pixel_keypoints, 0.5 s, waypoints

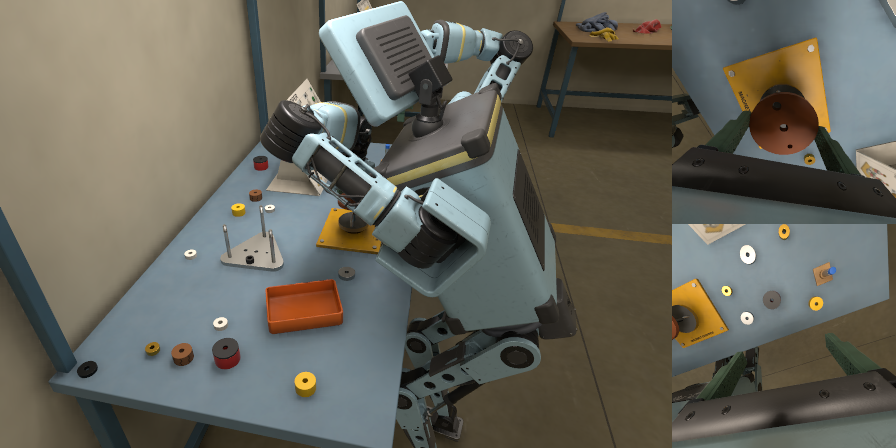R 220 -356 1438, 1 83 56, 35 -52 77, 110. L 49 -74 1292, 1 83 56, -75 -37 55, 88. Base. Camera 774, -1 -83 -56

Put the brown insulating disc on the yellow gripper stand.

R571273500 L518407506504456502530473507 B500500500
